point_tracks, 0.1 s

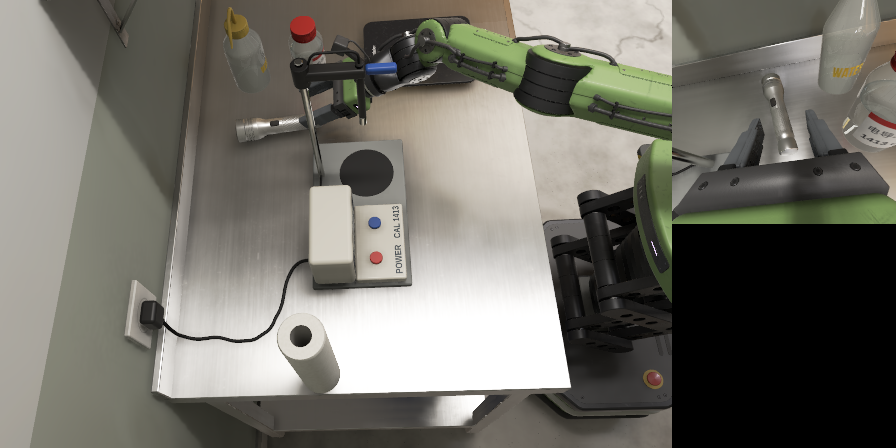R -52 -222 1115, -82 25 51, -2 -91 42, 59. Camera 971, -8 -42 -90
0: (361.1, 81.0, 1.055)
1: (307.1, 122.6, 1.099)
2: (307.1, 87.8, 1.132)

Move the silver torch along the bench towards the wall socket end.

0: (353.9, 90.0, 1.071)
1: (300.2, 129.8, 1.114)
2: (300.7, 95.3, 1.148)
